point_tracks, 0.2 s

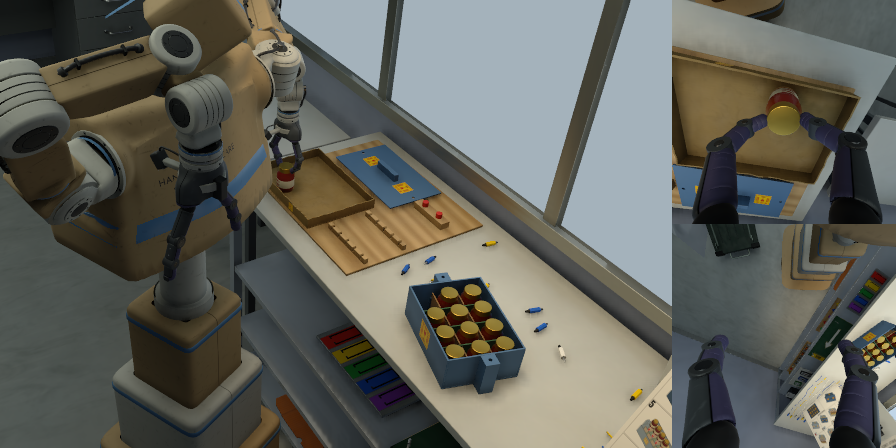R -196 32 1129, -7 80 59, 54 -47 70, 126, tips 0 -74 146, 0 74 147. L -138 -163 2106, -7 80 60, -73 -45 51, 34, tips 0 25 146, 0 -25 146. Base. Camera 1222, 7 -80 -59
0: (201.0, 177.3, 1.058)
1: (169.5, 269.9, 1.078)
2: (234.6, 221.8, 1.180)
3: (0.000, -0.074, 0.146)
4: (0.000, 0.074, 0.147)
10: (286.7, 126.2, 2.034)
11: (278.4, 160.1, 2.120)
12: (292.0, 168.1, 2.092)
13: (0.000, 0.025, 0.146)
14: (0.000, -0.025, 0.146)
base: (0.000, 0.000, 0.000)

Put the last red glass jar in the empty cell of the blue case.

0: (201.0, 177.2, 1.058)
1: (169.5, 269.8, 1.079)
2: (234.7, 221.7, 1.180)
10: (287.2, 114.3, 2.013)
11: (280.6, 150.0, 2.094)
12: (290.6, 155.8, 2.074)
13: (0.000, 0.009, 0.141)
14: (0.000, -0.002, 0.138)
